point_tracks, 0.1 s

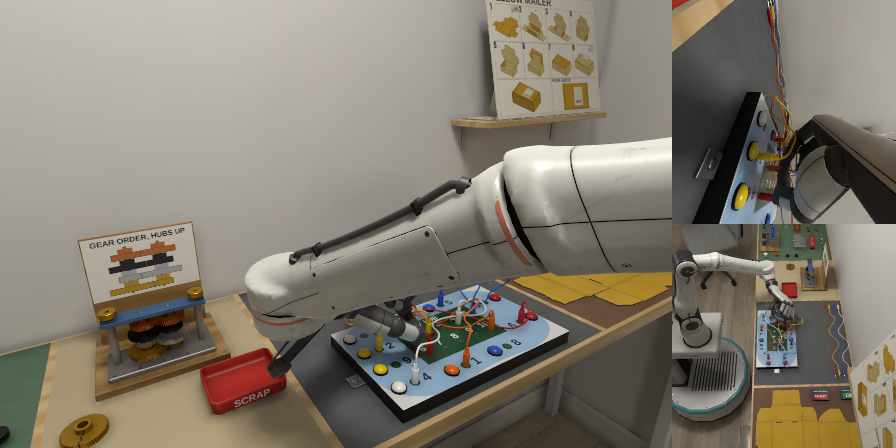R 136 161 659, 82 48 30, -7 -43 90, 0, tips 24 55 154, 29 76 156, 9 61 98, -14 57 88, -30 56 79. Base. Camera 419, -3 -95 -31
0: (359.4, 290.4, 0.624)
1: (420.7, 326.6, 0.650)
2: (417.6, 318.5, 0.668)
3: (0.024, 0.055, 0.154)
4: (0.029, 0.076, 0.156)
5: (0.009, 0.061, 0.098)
6: (-0.014, 0.057, 0.088)
7: (-0.030, 0.056, 0.079)
base: (0.000, 0.000, 0.000)

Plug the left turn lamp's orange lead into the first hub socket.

0: (360.4, 294.7, 0.626)
1: (421.5, 330.5, 0.652)
2: (418.3, 322.5, 0.670)
3: (0.026, 0.067, 0.148)
4: (0.029, 0.065, 0.150)
5: (0.009, 0.061, 0.094)
6: (-0.014, 0.058, 0.084)
7: (-0.030, 0.057, 0.076)
